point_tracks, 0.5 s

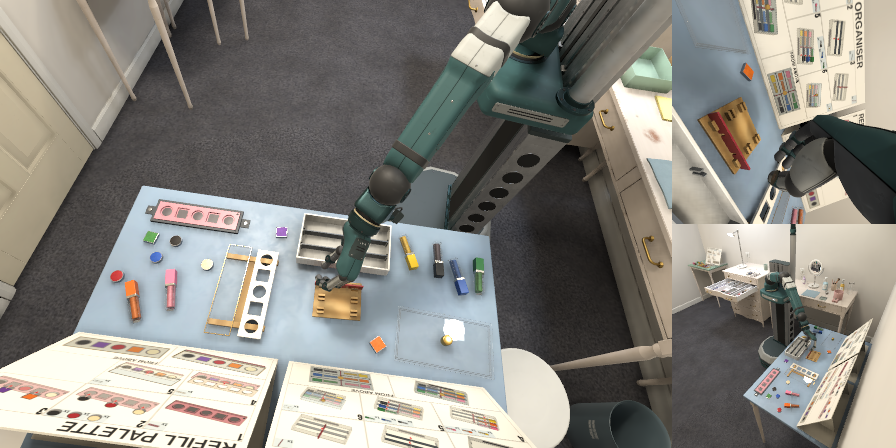R -22 102 746, -61 34 72, -7 88 -47, 14, tips 15 32 124, 21 61 125, 4 62 125. Base. Camera 1599, 9 -47 -88
0: (361.8, 255.7, 0.660)
1: (325.2, 263.3, 0.754)
2: (323.8, 278.5, 0.738)
3: (0.015, 0.032, 0.124)
4: (0.021, 0.061, 0.125)
5: (0.004, 0.062, 0.125)
base: (0.000, 0.000, 0.000)

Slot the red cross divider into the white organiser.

0: (360.9, 255.3, 0.661)
1: (324.6, 263.2, 0.755)
2: (323.2, 278.3, 0.738)
base: (-0.048, 0.000, -0.008)
